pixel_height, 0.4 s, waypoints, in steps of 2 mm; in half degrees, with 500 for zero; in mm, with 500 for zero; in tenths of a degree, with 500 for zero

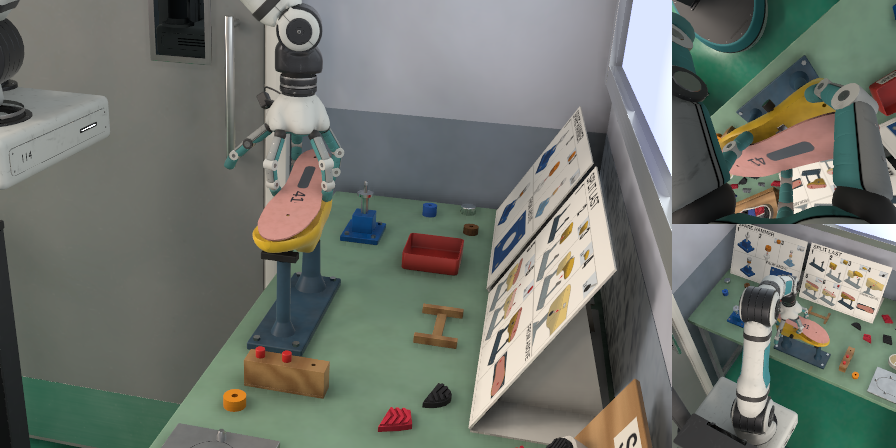R -51 448 1294, 0 100 -1, 96 0 -27, 151, tips 0 -119 127, 50 -18 147, 33 45 147, -41 64 146, -48 -16 147. Base. Camera 1521, 1 37 93, 100 -3 0

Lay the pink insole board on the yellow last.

R295186531500500500485t500500501i500500500m499500499r501490502l502509500
